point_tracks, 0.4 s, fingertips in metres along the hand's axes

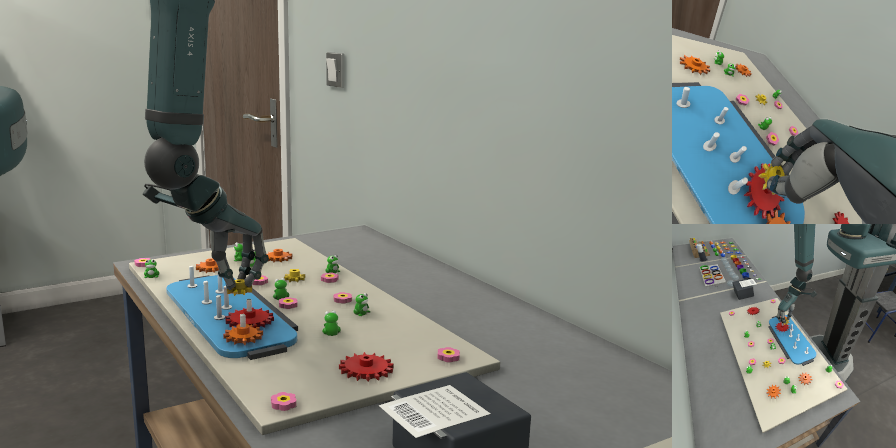R -157 88 1191, 1 96 27, 75 -18 63, 11, tips 15 32 124, 24 58 126, 6 59 125. Base. Camera 503, 0 -96 -27
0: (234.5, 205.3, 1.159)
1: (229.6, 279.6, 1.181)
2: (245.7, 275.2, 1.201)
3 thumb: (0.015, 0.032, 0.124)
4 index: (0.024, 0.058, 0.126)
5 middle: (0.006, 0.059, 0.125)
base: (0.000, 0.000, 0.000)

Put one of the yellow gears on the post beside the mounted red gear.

0: (213.8, 205.4, 1.165)
1: (212.0, 278.6, 1.191)
2: (222.1, 275.6, 1.204)
3 thumb: (0.016, 0.042, 0.121)
4 index: (0.023, 0.053, 0.124)
5 middle: (0.006, 0.055, 0.124)
